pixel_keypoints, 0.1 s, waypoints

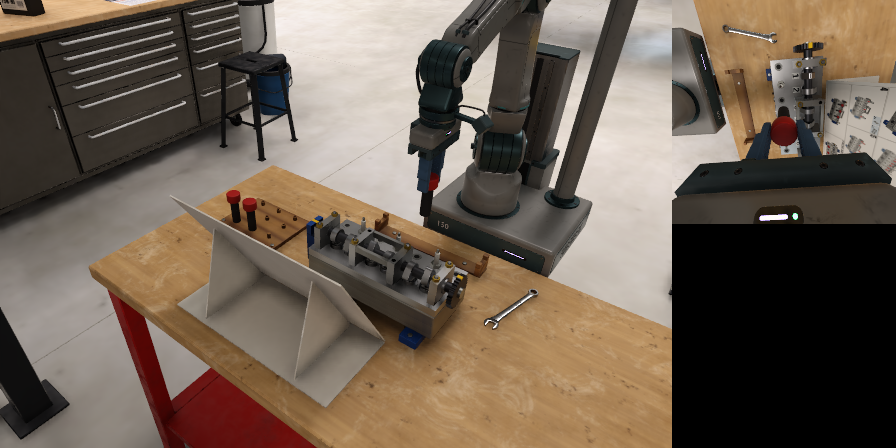R 178 -83 954, -1 81 58, -61 46 -64, 35. Base. Camera 783, 0 -81 -58

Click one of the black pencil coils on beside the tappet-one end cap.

R614400523611473517600488525 B500500500
